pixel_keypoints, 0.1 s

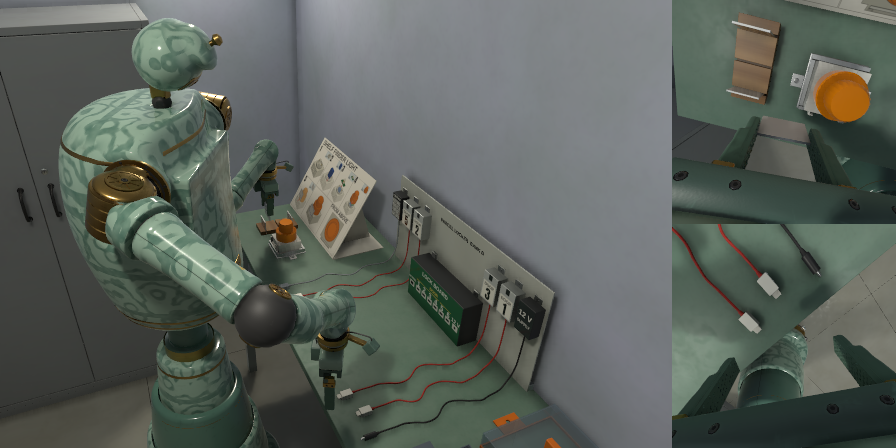R -8 351 1154, -1 87 50, -9 50 -86, 110. L -233 -57 1772, -6 81 58, 39 55 -74, 55. Base. Camera 1780, 1 -86 -50

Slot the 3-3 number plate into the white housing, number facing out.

R496674500 L432445480436499483430483479 B500500500
